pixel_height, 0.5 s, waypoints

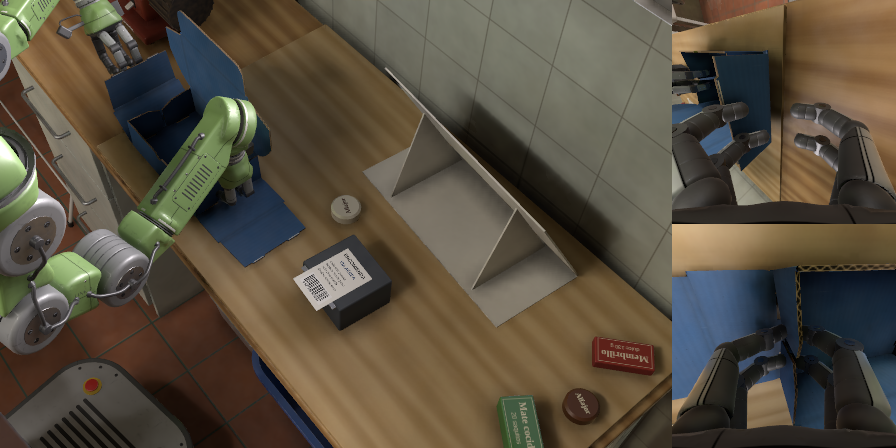R -216 1261 980, -14 97 20, -60 -24 76, 0, tips 18 -2 141, 18 12 140, -18 10 138, -18 -5 137. L -437 1209 1249, 39 79 -48, -49 62 62, 41, tips 19 14 132, 18 -44 131, -18 -24 135, -18 20 130. Base. Camera 1298, 0 82 58, 100 0 0

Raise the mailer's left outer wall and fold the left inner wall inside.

R225192024499500502500t500505497i500486494m500483492r500513494 L127070088500500500489t500499502i500511509m500491507r500476484 B500500499
